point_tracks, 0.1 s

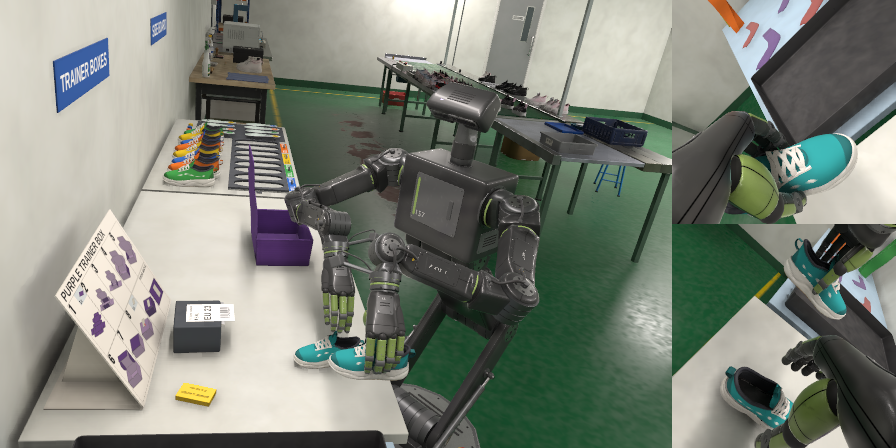R 11 222 1339, -11 92 37, 19 38 -91, 85, tips 15 -3 125, 21 97 126, 4 97 125, -12 97 122, -27 95 107. L 68 272 1121, -12 92 38, -2 -39 92, 44, tips 16 -15 124, 21 -75 125, 4 -74 125, -12 -73 122, -27 -73 109. Base. Camera 839, 12 -91 -39
0: (345.3, 270.5, 1.295)
1: (335.5, 303.9, 1.386)
2: (343.9, 327.1, 1.291)
3: (0.015, -0.003, 0.125)
4: (0.021, 0.097, 0.126)
5: (0.004, 0.097, 0.125)
6: (-0.012, 0.097, 0.122)
7: (-0.027, 0.095, 0.107)
10: (377.8, 306.9, 1.075)
11: (367.7, 348.7, 1.150)
12: (370.2, 368.1, 1.091)
13: (0.016, -0.015, 0.124)
14: (0.021, -0.075, 0.125)
15: (0.004, -0.074, 0.125)
16: (-0.012, -0.073, 0.122)
17: (-0.027, -0.073, 0.109)
base: (0.000, 0.000, 0.000)

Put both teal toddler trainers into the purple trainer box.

0: (345.0, 275.1, 1.284)
1: (335.0, 308.7, 1.374)
2: (343.4, 332.2, 1.279)
7: (-0.028, 0.097, 0.106)
10: (376.9, 306.5, 1.076)
11: (367.2, 350.4, 1.144)
12: (369.1, 365.3, 1.098)
13: (0.017, -0.037, 0.120)
14: (0.021, -0.062, 0.122)
15: (0.004, -0.068, 0.124)
16: (-0.013, -0.071, 0.121)
17: (-0.027, -0.074, 0.109)
